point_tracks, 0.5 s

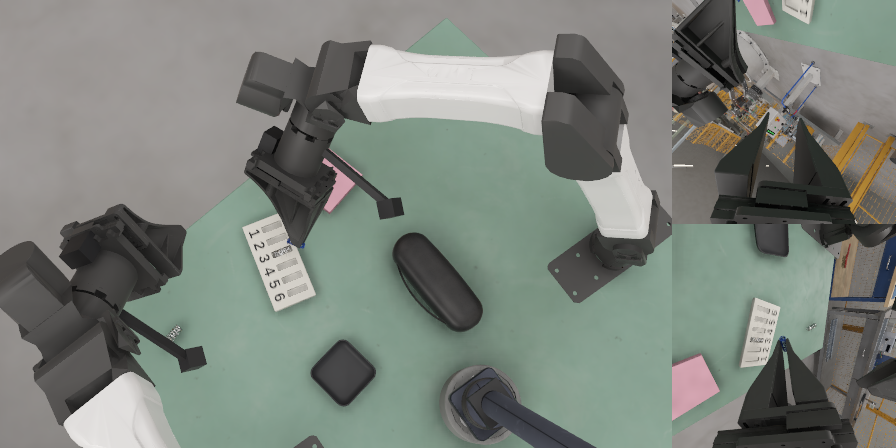R -46 17 849, -38 76 53, -38 39 -84, 7. L -197 18 770, 15 -66 73, -86 27 42, 37. Camera 929, 1 -28 -96
0: (335.0, 160.9, 0.786)
1: (303.7, 232.3, 0.861)
2: (294.8, 241.0, 0.838)
10: (126.4, 317.9, 0.682)
11: (147.4, 245.0, 0.782)
12: (184.6, 232.1, 0.758)

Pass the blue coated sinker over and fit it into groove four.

0: (323.9, 181.8, 0.794)
1: (299.4, 240.8, 0.884)
2: (295.2, 253.5, 0.865)
10: (90.8, 305.4, 0.668)
11: (105.4, 257.1, 0.781)
12: (143.7, 235.5, 0.767)
